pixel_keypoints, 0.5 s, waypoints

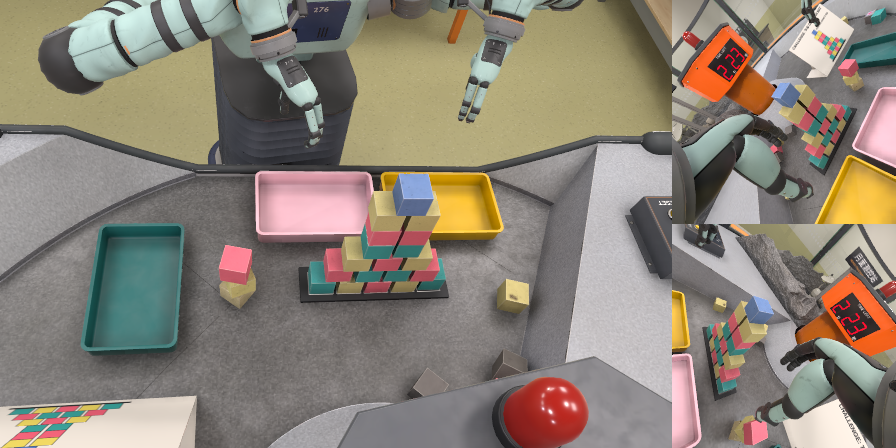R -58 -155 836, -12 54 83, 61 70 -37, 62, tips 13 2 105, 18 76 106, 3 77 105. L 230 -215 942, -13 53 84, 25 -80 54, 63, tips 13 -1 105, 18 -77 105, 4 -77 105. Base. Camera 1031, 13 -53 -84

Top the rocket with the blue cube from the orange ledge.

R436262526416324520452373527t500499500i500499500m500499500 L655234500633294499627339502t500500500i500500500m499499500 B500500500
